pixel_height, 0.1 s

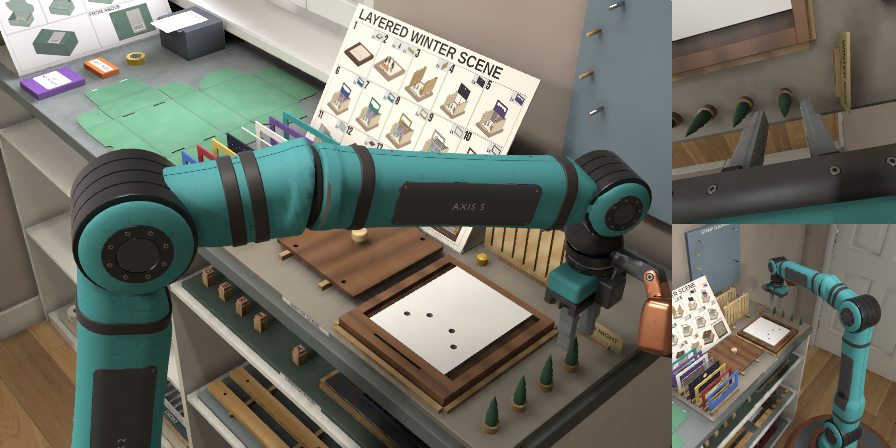R 318 797 859, 0 100 0, 76 0 66, 36. Base. Camera 875, 0 58 81, 100 1 0

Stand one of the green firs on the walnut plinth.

R572349045 B500500500
